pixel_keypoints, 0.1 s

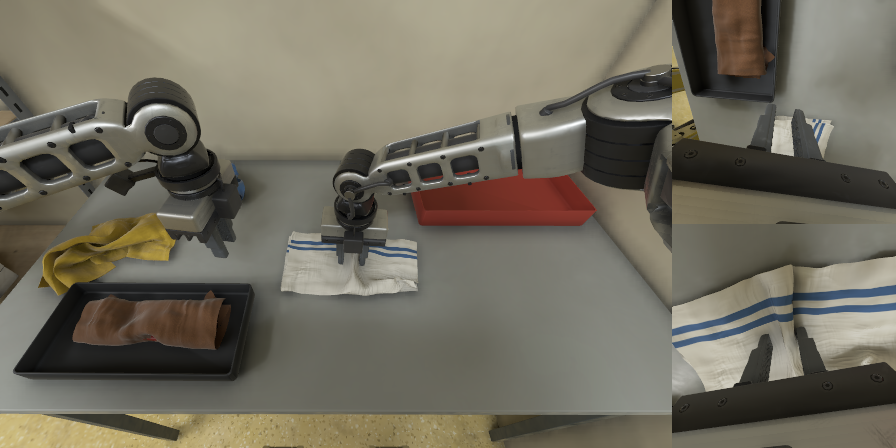R 31 68 572, 0 66 75, 100 6 -5, 31. L -176 29 449, 0 66 75, 14 -74 65, 21. Base. Head 0 49. Camera 488, 0 -66 -75

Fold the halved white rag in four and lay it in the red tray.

R518491505504550503526551504 L360439501 B500500500 E500501
